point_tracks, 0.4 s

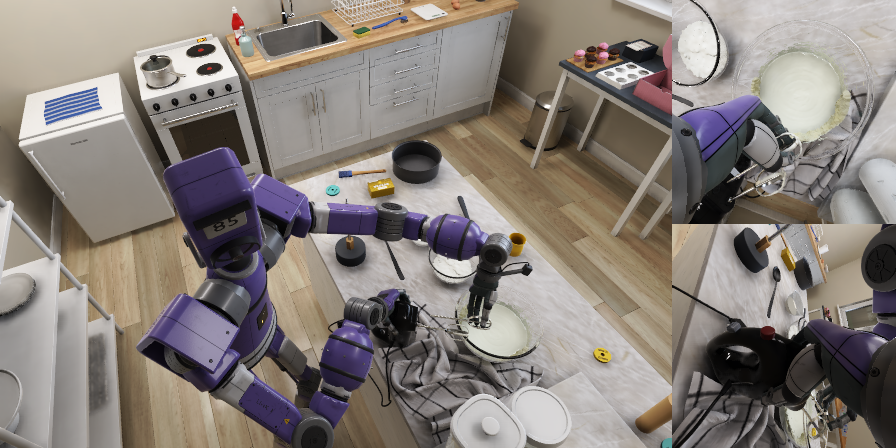R 177 265 1190, 56 63 54, 18 -73 66, 76, tips 21 2 125, 20 94 127, 2 92 125, -13 92 122. L 401 270 1150, -19 98 -8, -14 -11 -98, 12, tips 15 -30 123, 22 -54 124, 4 -60 123, -12 -57 121. Base. Camera 1209, -7 -67 -73
0: (376.1, 293.4, 1.125)
1: (395.9, 331.3, 1.158)
2: (398.6, 301.6, 1.222)
3: (0.021, 0.002, 0.125)
4: (0.020, 0.094, 0.127)
5: (0.002, 0.092, 0.125)
6: (-0.013, 0.092, 0.122)
10: (487.9, 278.1, 1.161)
11: (482.0, 322.0, 1.135)
12: (479.7, 320.6, 1.166)
13: (0.015, -0.030, 0.123)
14: (0.022, -0.054, 0.124)
15: (0.004, -0.060, 0.123)
16: (-0.012, -0.057, 0.121)
base: (0.000, 0.000, 0.000)

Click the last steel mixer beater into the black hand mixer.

0: (375.7, 293.9, 1.127)
1: (395.6, 329.2, 1.166)
2: (397.8, 304.0, 1.220)
3: (0.026, 0.057, 0.111)
4: (0.021, 0.071, 0.128)
5: (0.003, 0.079, 0.124)
6: (-0.014, 0.094, 0.122)
10: (487.2, 279.0, 1.163)
11: (480.9, 322.6, 1.144)
12: (479.5, 321.7, 1.163)
13: (0.016, -0.045, 0.119)
14: (0.020, -0.041, 0.120)
16: (-0.012, -0.053, 0.119)
